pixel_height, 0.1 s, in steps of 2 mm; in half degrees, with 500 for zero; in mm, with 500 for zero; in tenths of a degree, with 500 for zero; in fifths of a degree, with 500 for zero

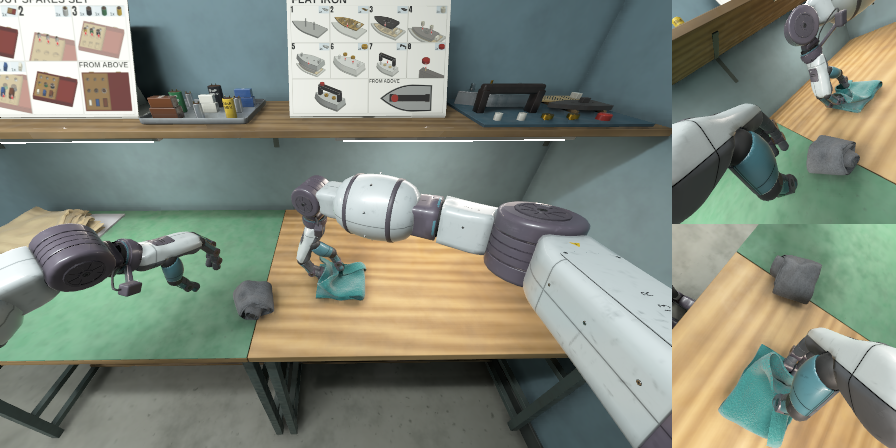R -13 569 523, 62 79 -1, -79 62 4, 29, tips 21 33 153, 30 83 154, 6 83 154. L -328 476 424, 9 98 19, -42 21 -88, 44, tips 22 -26 153, 30 -90 154, 6 -91 154. Base. Head 0 37. Camera 1403, 0 60 80, 100 0 0

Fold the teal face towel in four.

R332268419500500500519t500489500i500511500m500511500 L202273464500500500501t500500500i500500500m500500500 B500500500
